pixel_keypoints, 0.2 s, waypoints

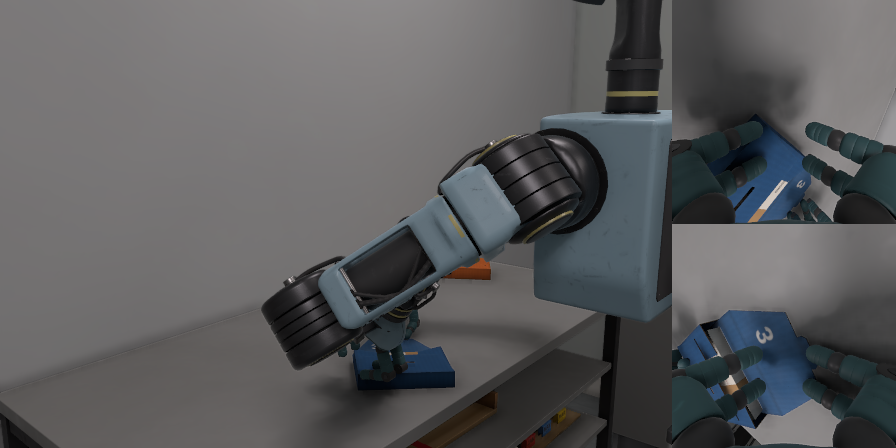R 113 231 1304, -21 95 -25, 39 31 87, 37, tips 19 -26 111, 19 27 112, -19 26 110, -19 -26 111. L 35 243 1124, -40 77 49, -68 -61 40, 36, tips 19 26 110, 19 -26 111, -19 -24 108, -19 26 111. Base. Camera 496, -1 -98 -20

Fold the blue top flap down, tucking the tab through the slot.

R570586507551663497559676500t500500500i500501500m500501500r500500499 L549645503508701502529732504t500500500i500500500m500471508r500500500 B500500500
